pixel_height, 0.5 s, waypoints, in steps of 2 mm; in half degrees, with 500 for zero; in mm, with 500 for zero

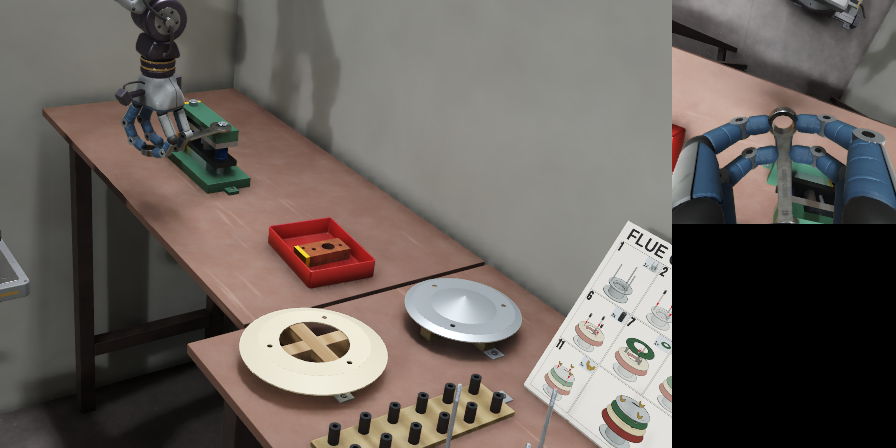R -257 670 1543, 0 100 1, -82 0 58, 20, tips 18 -19 130, 18 18 130, -18 13 130, -18 -14 130. Camera 1650, 5 45 89, 99 -10 0

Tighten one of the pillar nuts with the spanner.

R147146490500513500486t500519487i501470476m501475483r501527481
